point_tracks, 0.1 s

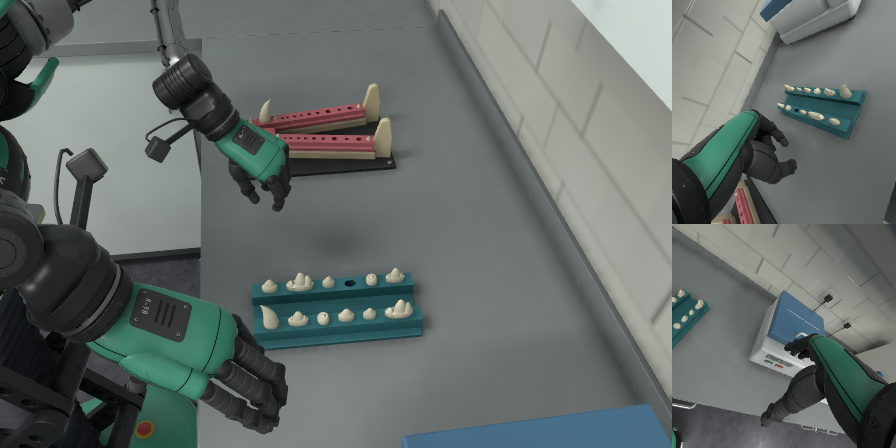R -113 139 530, -3 70 71, 100 5 -1, 96, tips 15 -12 123, 21 106 124, 4 106 125, -13 107 122, -28 104 102. L -110 -37 959, 6 58 81, -90 -32 29, 12, tips 15 -27 125, 16 -66 126, 7 -44 74, -9 -41 66, -21 -39 59. Camera 800, 3 -70 -71
0: (183.5, 298.3, 0.445)
1: (137.0, 380.8, 0.531)
2: (271.1, 387.4, 0.530)
3: (0.015, -0.012, 0.123)
4: (0.021, 0.106, 0.124)
5: (0.004, 0.106, 0.125)
6: (-0.013, 0.107, 0.122)
7: (-0.028, 0.104, 0.102)
10: (251.5, 147.3, 0.861)
11: (255.5, 196.4, 0.963)
12: (273.6, 202.8, 0.954)
13: (0.015, -0.027, 0.125)
14: (0.016, -0.066, 0.126)
15: (0.007, -0.044, 0.074)
16: (-0.009, -0.041, 0.066)
17: (-0.021, -0.039, 0.059)

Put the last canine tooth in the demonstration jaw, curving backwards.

0: (183.6, 298.2, 0.445)
1: (137.2, 380.6, 0.531)
2: (271.2, 387.4, 0.530)
10: (249.3, 157.3, 0.847)
11: (256.5, 206.2, 0.949)
12: (272.9, 214.9, 0.936)
14: (0.016, -0.065, 0.126)
15: (0.007, -0.044, 0.073)
16: (-0.010, -0.041, 0.066)
